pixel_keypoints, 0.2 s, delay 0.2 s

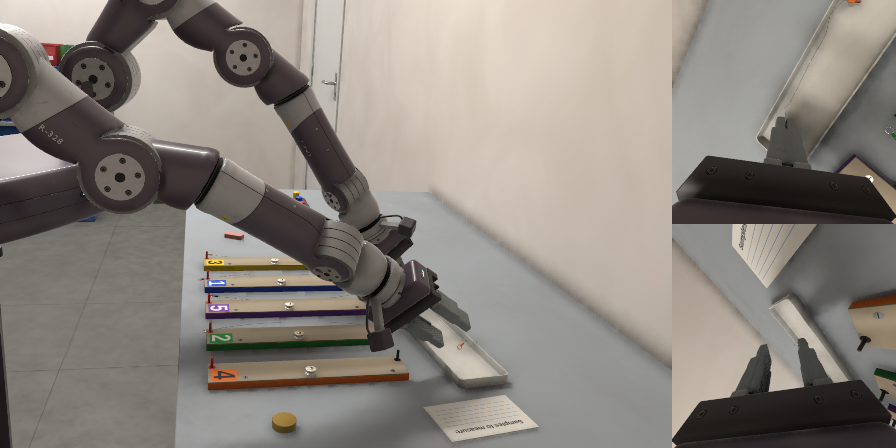R 161 149 913, 73 51 45, -68 57 46, 39. L 130 123 1143, 51 81 27, -70 58 -42, 1. Camera 1286, 7 -95 -29

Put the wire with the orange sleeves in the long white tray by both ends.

R533547455619585449570635467 L538520500568604501574596499
